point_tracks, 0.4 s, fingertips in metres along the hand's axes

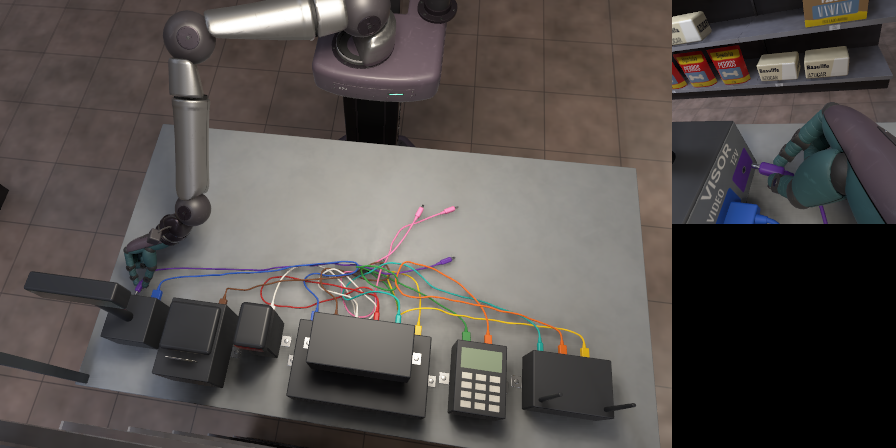R -457 133 1195, -17 92 36, -95 -25 19, 1, tips 14 35 125, 16 56 126, 6 46 62, -10 43 55, -22 42 51. Base. Camera 1950, -7 -40 -91
0: (140.8, 233.1, 1.151)
1: (143.2, 281.1, 1.193)
2: (135.3, 278.7, 1.197)
3 thumb: (0.014, 0.035, 0.125)
4 index: (0.016, 0.056, 0.126)
5 middle: (0.006, 0.046, 0.062)
6 ring: (-0.010, 0.043, 0.055)
7 little: (-0.022, 0.042, 0.051)
base: (0.000, 0.000, 0.000)

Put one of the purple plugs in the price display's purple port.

0: (138.1, 233.9, 1.146)
1: (142.9, 281.4, 1.191)
2: (135.2, 279.5, 1.194)
3 thumb: (0.017, 0.054, 0.118)
4 index: (0.020, 0.036, 0.118)
5 middle: (0.006, 0.045, 0.063)
6 ring: (-0.010, 0.044, 0.055)
